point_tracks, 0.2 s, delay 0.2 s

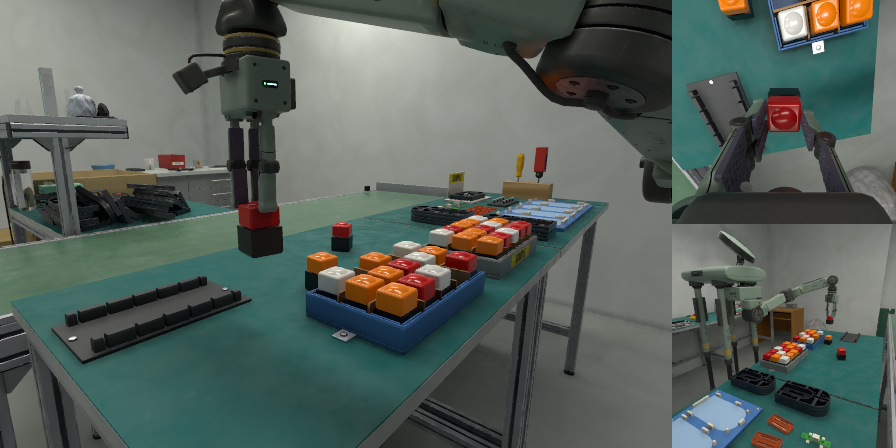R -94 -36 460, 0 98 19, 59 15 -80, 38. Base. Camera 241, 0 -98 -21
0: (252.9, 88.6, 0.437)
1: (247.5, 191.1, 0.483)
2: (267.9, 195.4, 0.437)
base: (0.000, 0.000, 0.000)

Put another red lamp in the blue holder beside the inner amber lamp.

0: (322.4, 91.1, 0.500)
1: (322.2, 182.9, 0.526)
2: (332.3, 183.0, 0.512)
